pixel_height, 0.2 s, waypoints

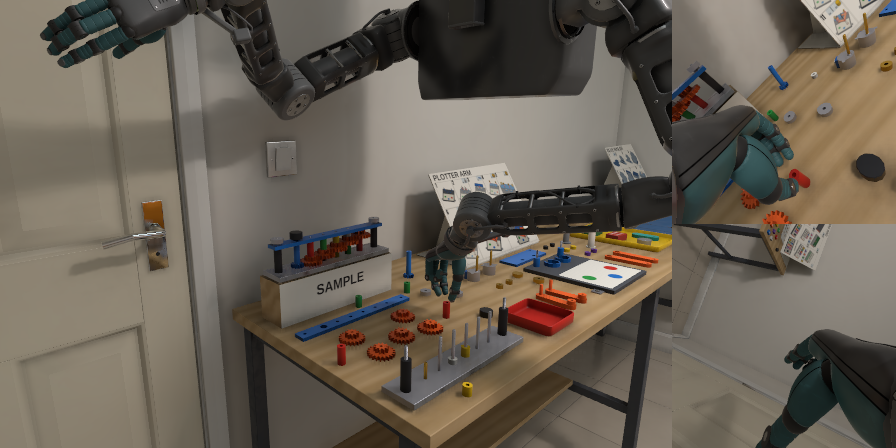R -322 -84 663, -87 44 21, -16 15 -98, 96, tips 15 -12 123, 21 106 124, 4 106 125, -13 107 122. L 237 392 970, 0 100 0, 35 0 -94, 23, tips 15 -28 124, 24 -66 125, 7 -66 125, -10 -40 66. Base. Camera 451, 0 23 97, 100 2 0

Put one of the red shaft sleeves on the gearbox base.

R094053534500500499500 L445301036t500500500i500500500m500500500r500500500 B500500500
